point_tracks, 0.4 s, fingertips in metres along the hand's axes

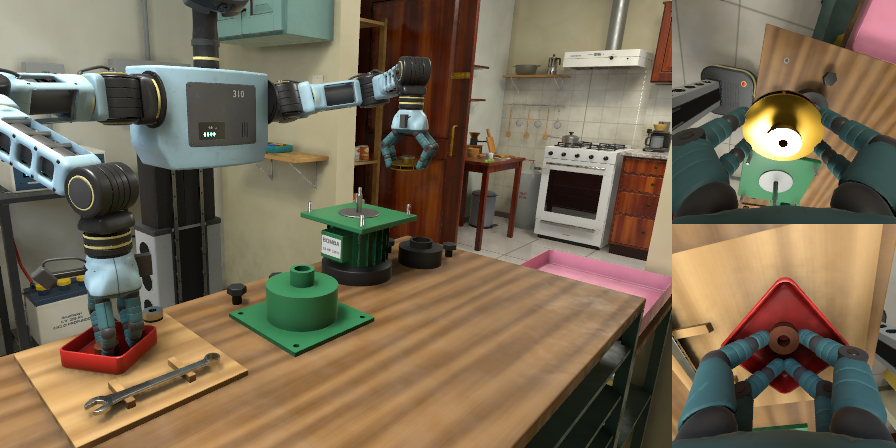R -312 167 679, -2 97 25, -58 -22 78, 26, tips 18 -21 130, 19 21 131, -19 6 131, -19 -6 131. L 176 -146 1171, -3 97 25, 86 15 -48, 63, tips 19 39 123, 19 -41 126, -19 -40 126, -19 38 125. Base. Camera 1253, 3 -97 -25
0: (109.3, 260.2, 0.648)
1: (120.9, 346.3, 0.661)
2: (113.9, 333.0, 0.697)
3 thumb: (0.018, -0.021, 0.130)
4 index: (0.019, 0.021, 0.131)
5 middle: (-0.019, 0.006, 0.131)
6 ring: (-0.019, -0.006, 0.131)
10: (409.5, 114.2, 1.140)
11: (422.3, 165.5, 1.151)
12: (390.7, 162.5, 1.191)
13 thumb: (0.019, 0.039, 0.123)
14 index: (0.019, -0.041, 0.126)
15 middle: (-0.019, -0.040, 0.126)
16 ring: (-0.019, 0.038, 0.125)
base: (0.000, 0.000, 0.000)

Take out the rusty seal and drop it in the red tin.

0: (109.9, 241.1, 0.648)
1: (123.3, 330.7, 0.652)
2: (113.0, 312.5, 0.705)
3 thumb: (0.018, -0.032, 0.130)
4 index: (0.019, 0.030, 0.131)
5 middle: (-0.019, 0.028, 0.131)
6 ring: (-0.019, -0.029, 0.131)
10: (409.5, 113.7, 1.140)
11: (419.4, 164.7, 1.154)
12: (393.4, 162.2, 1.187)
13 thumb: (0.019, 0.027, 0.120)
14 index: (0.021, -0.021, 0.123)
15 middle: (-0.017, -0.020, 0.122)
16 ring: (-0.019, 0.020, 0.122)
